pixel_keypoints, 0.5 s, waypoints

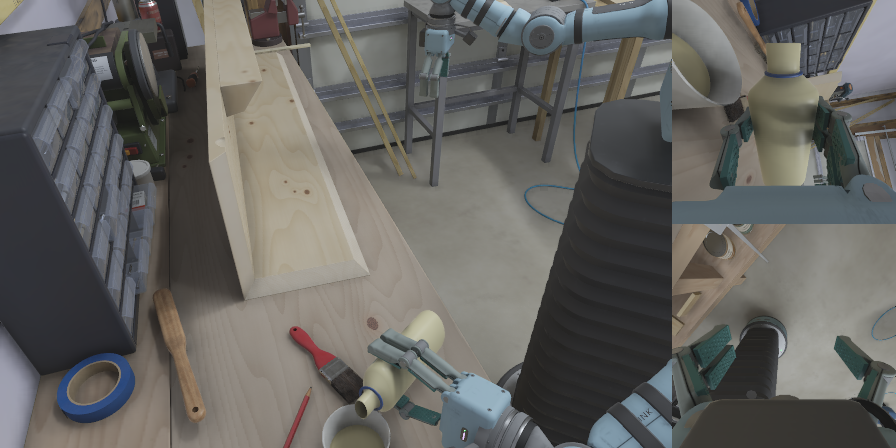R 254 -348 1234, 6 78 62, 44 -58 69, 120. L 64 183 615, -76 -30 58, 1 -90 -44, 65. Camera 1635, -6 -78 -62

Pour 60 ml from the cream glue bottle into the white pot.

R602221500 L638790498552677500549750497
